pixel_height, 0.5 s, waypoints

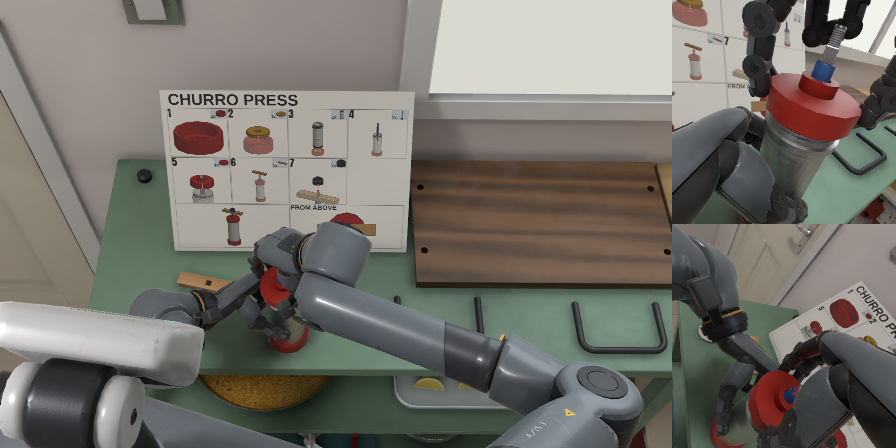R -77 1044 578, 0 100 -1, -68 1 73, 62, tips 17 8 124, 27 87 125, 6 87 124, -14 42 56. L -72 1148 579, 76 62 -20, -26 0 -97, 48, tips 17 -14 124, 26 -77 125, 6 -80 125, -14 -43 56. Base. Camera 1223, 0 84 55, 100 0 0

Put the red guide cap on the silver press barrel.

R282284175501617500486t502521498i499489500m500490498r500500500 L287313076500500500485t502475496i499512498m500515496r500501501 B500500500
